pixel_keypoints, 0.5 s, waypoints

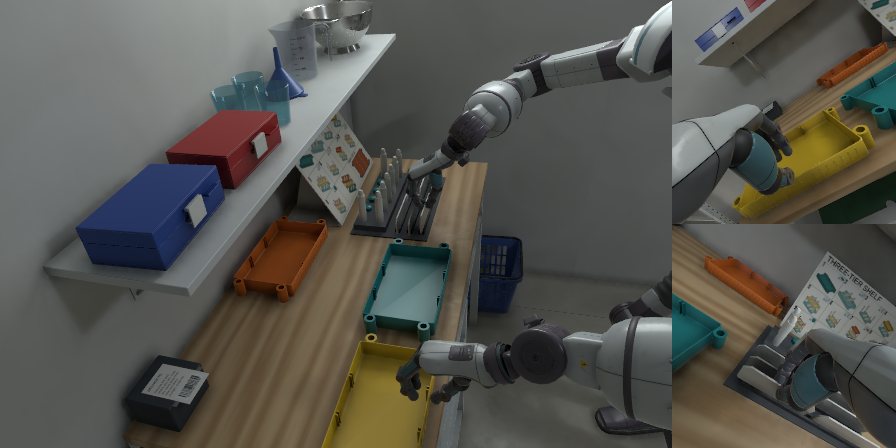R 261 -62 1499, 11 82 56, -94 -9 32, 0, tips 21 49 153, 33 68 154, 9 68 154. L 166 308 940, -21 75 62, 93 35 -11, 20, tips 21 -38 153, 34 -78 155, 9 -79 155. Base. Camera 883, -12 -82 -55

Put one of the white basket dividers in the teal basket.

R587407495591462495584461495t502517493i498491496m500494497 L612690500601755499578741500t500500500i500500499m500500500 B500500500
